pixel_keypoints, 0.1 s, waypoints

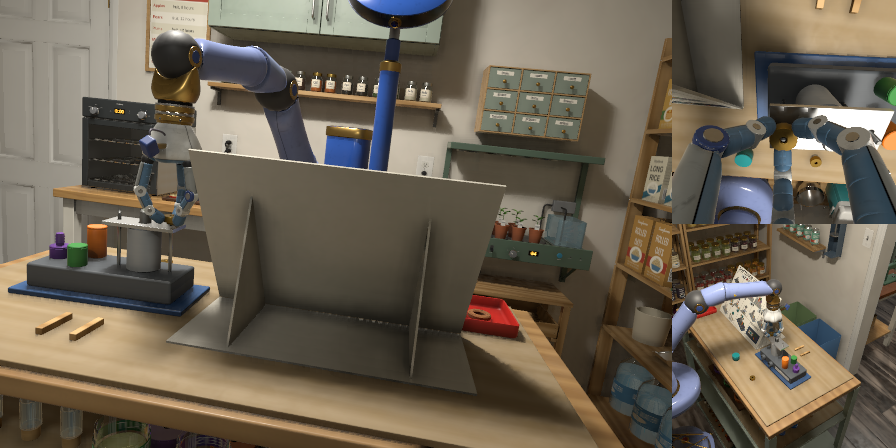R -271 -14 771, -10 98 19, -84 -19 52, 20, tips 0 -17 146, 14 9 145, -19 9 146. Base. Camera 313, 11 -98 -18

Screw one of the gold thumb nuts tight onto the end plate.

R338376500332488498336484502t500509496i492498496m511493494 B500500500
